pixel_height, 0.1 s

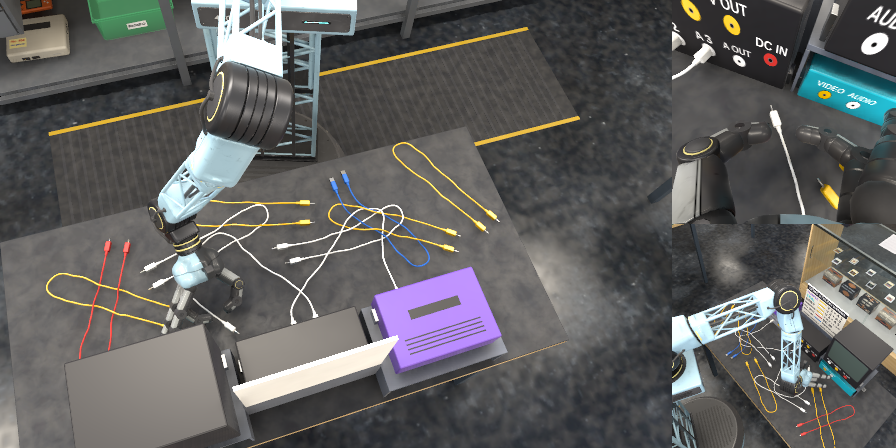R -200 1332 349, 35 63 -70, -83 -14 -54, 29, tips 0 -27 158, 30 125 156, 0 25 160, -30 125 157. Base. Camera 1374, 5 91 41, 100 -6 0

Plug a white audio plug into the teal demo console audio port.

R219316038500501500499t500500499m500500500r500500500 B500500500
